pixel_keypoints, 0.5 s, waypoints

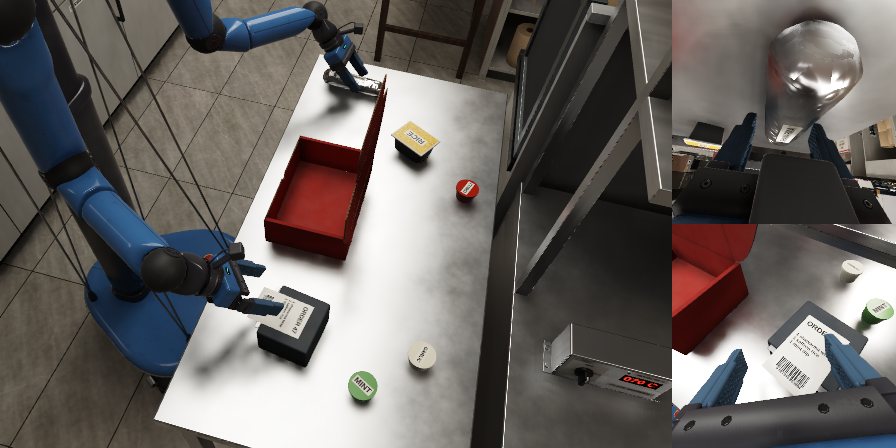R -138 130 1073, 70 23 68, 42 64 -64, 94. L 66 -424 1587, 57 64 52, 33 -75 57, 66. Base. Camera 1067, 6 -59 -81

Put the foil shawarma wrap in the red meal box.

R379581500 L498241508526279506518302509 B500500500
